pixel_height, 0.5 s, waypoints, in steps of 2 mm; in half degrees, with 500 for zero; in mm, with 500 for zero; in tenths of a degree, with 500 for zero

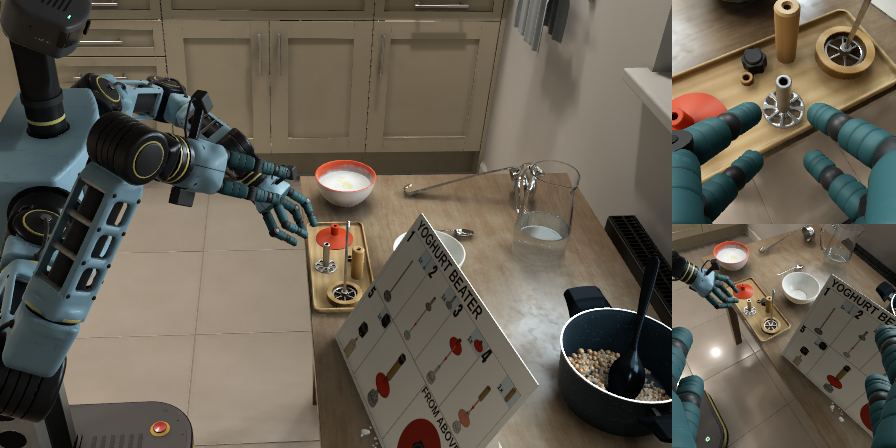R -116 563 906, 46 57 68, 86 -11 -49, 112, tips 19 -66 131, 19 66 131, -19 66 131, -19 -66 131. L -39 947 1317, 66 70 -29, -40 0 -92, 28, tips 19 22 131, 19 -22 131, -19 -22 131, -19 22 131. Base. Camera 1778, 2 58 82, 100 -3 0

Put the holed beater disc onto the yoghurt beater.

R237175608 L318250396500500500501t500500500i500500500m500500500r500500500 B500500500
